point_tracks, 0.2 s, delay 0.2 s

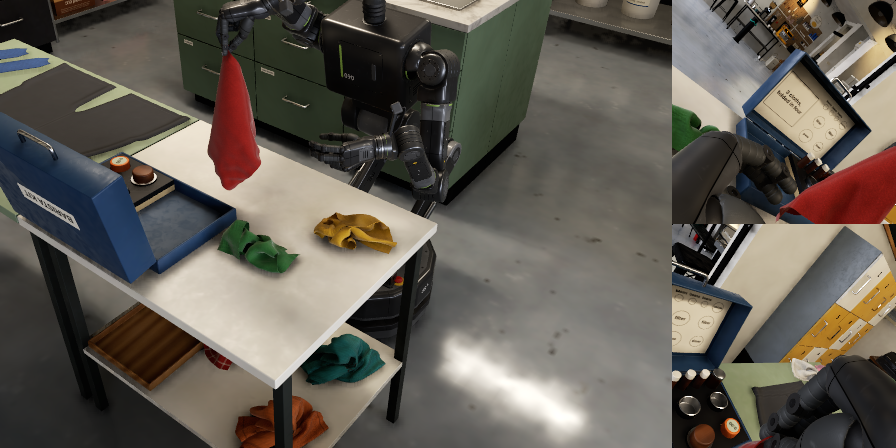R -252 -405 1557, -37 75 55, -93 -26 -27, 0, tips 18 44 124, 25 50 126, 6 42 123, -10 43 56, -22 42 51. L -41 -203 1663, -89 -24 38, 45 -54 72, 38, tips 15 -20 124, 23 -73 126, 6 -73 125, -10 -40 66, -21 -39 60. Base. Camera 1044, 3 -79 -61
0: (241.3, -0.4, 1.491)
1: (230.1, 49.2, 1.560)
2: (221.7, 46.3, 1.554)
3: (0.018, 0.044, 0.124)
4: (0.025, 0.050, 0.126)
5: (0.006, 0.042, 0.123)
6: (-0.010, 0.043, 0.056)
7: (-0.022, 0.042, 0.051)
10: (362.6, 150.7, 1.618)
11: (323.8, 135.7, 1.684)
12: (312.9, 146.4, 1.642)
13: (0.015, -0.020, 0.124)
14: (0.023, -0.073, 0.126)
15: (0.006, -0.073, 0.125)
16: (-0.010, -0.040, 0.066)
17: (-0.021, -0.039, 0.060)
base: (0.000, 0.000, 0.000)

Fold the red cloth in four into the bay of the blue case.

0: (238.4, -0.6, 1.489)
1: (227.5, 48.6, 1.560)
2: (219.2, 45.5, 1.555)
3: (0.022, 0.084, 0.099)
4: (0.017, 0.027, 0.115)
5: (0.003, 0.028, 0.112)
6: (-0.011, 0.043, 0.056)
7: (-0.021, 0.041, 0.051)
10: (361.1, 149.4, 1.623)
11: (322.1, 134.6, 1.688)
12: (311.5, 145.2, 1.647)
16: (-0.010, -0.041, 0.066)
17: (-0.022, -0.039, 0.060)
